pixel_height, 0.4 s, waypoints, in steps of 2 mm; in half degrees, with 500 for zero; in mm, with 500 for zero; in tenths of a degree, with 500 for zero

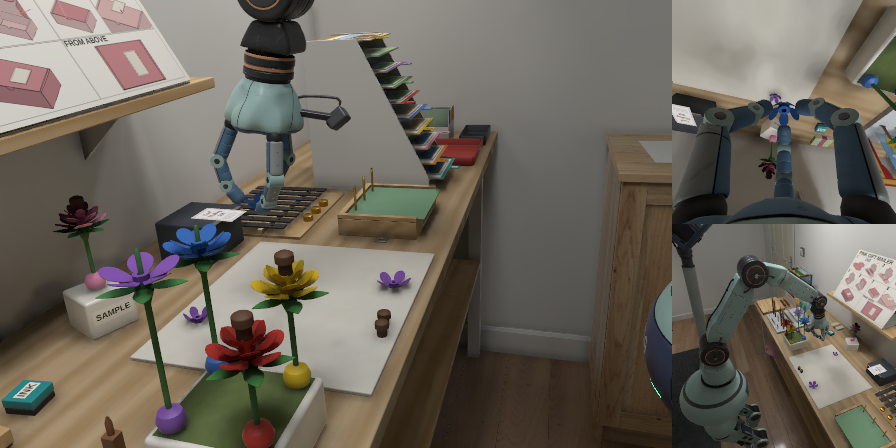R -118 234 730, -21 98 3, -54 -8 -84, 30, tips 0 -24 146, 20 12 147, -19 11 146. Base. Camera 1236, -3 36 93, 100 7 0

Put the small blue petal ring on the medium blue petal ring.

R208179532500495498499t500500499i499499500m500500500
